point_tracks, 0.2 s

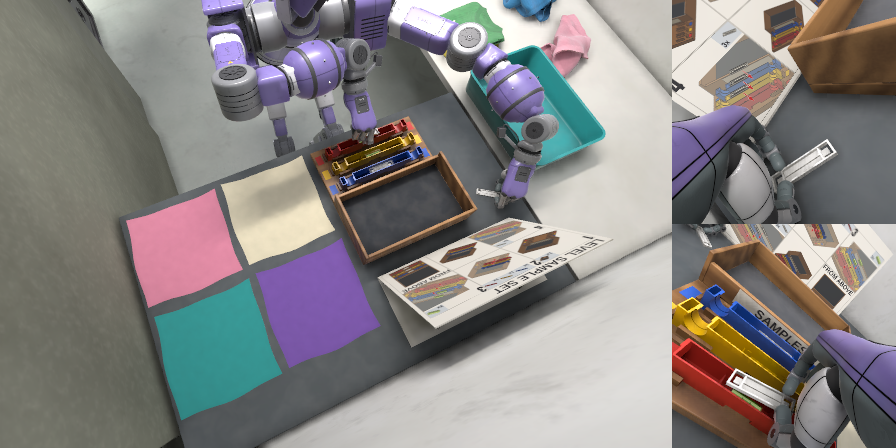R 67 -248 996, -13 38 92, 40 87 -30, 6, tips 17 32 107, 18 60 109, 6 45 64, -10 42 58. L 470 -81 1034, -4 33 94, 19 -92 33, 6, tips 18 -32 107, 18 -60 108, 7 -44 66, -10 -41 59. Base. Camera 933, 4 -32 -95
0: (367.8, 106.5, 0.886)
1: (356.7, 131.7, 1.000)
2: (360.5, 138.9, 0.992)
3: (0.017, 0.032, 0.107)
4: (0.018, 0.060, 0.109)
5: (0.006, 0.045, 0.064)
6: (-0.010, 0.042, 0.058)
10: (516.7, 176.7, 0.921)
11: (495.5, 191.6, 1.038)
12: (495.1, 199.4, 1.029)
13: (0.018, -0.032, 0.107)
14: (0.018, -0.060, 0.108)
15: (0.007, -0.044, 0.066)
16: (-0.010, -0.041, 0.059)
base: (0.000, 0.000, 0.000)

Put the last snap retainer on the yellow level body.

0: (367.8, 106.5, 0.886)
1: (357.2, 132.5, 0.999)
2: (360.1, 138.1, 0.993)
3: (0.017, 0.035, 0.105)
4: (0.019, 0.055, 0.106)
5: (0.007, 0.045, 0.064)
6: (-0.010, 0.041, 0.058)
10: (516.5, 177.0, 0.921)
11: (495.3, 192.6, 1.038)
12: (495.1, 198.7, 1.031)
13: (0.018, -0.035, 0.105)
14: (0.019, -0.055, 0.106)
15: (0.007, -0.045, 0.064)
